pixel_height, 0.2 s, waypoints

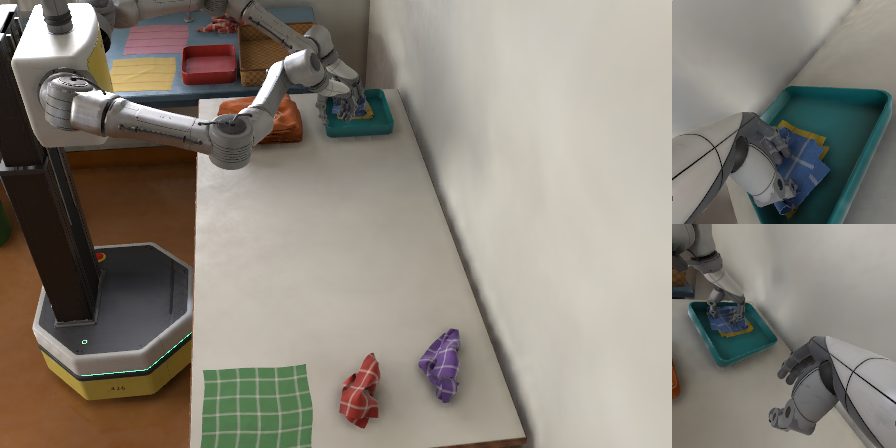R 16 1122 1681, 0 100 -1, 85 0 53, 43, tips 14 21 134, 25 80 135, 6 80 135, -11 81 132. L 55 1261 1973, 0 100 0, -95 0 31, 30, tips 15 -28 134, 25 -74 135, 6 -74 135, -11 -75 131. Base. Camera 1288, 1 68 74, 100 -2 0

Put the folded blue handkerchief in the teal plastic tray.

R333116166500500500499t500500500m500500500r500500500 L344103025500499500501t500500500i500500500m500500500r500501500 B500500500
